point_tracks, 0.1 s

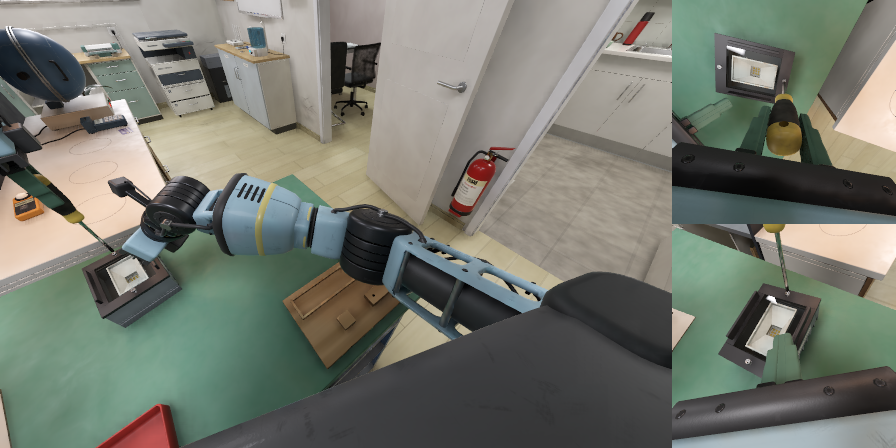R -402 50 465, -76 38 53, 11 -72 69, 0. L -518 -52 406, 0 69 72, -74 -49 47, 33. Base. Head -18 47. Camera 499, 0 -69 -73
0: (161.8, 225.2, 0.401)
1: (137.9, 250.8, 0.458)
2: (144.7, 243.1, 0.471)
10: (-29.2, 128.3, 0.319)
11: (46.8, 188.2, 0.418)
12: (50.9, 200.8, 0.393)
base: (0.000, 0.000, 0.000)
head: (-0.312, 0.816)

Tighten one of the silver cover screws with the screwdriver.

0: (161.6, 225.4, 0.401)
1: (137.7, 251.0, 0.457)
2: (144.6, 243.2, 0.471)
10: (-30.7, 128.5, 0.319)
11: (45.1, 193.0, 0.409)
12: (51.0, 195.9, 0.403)
head: (-0.309, 0.817)
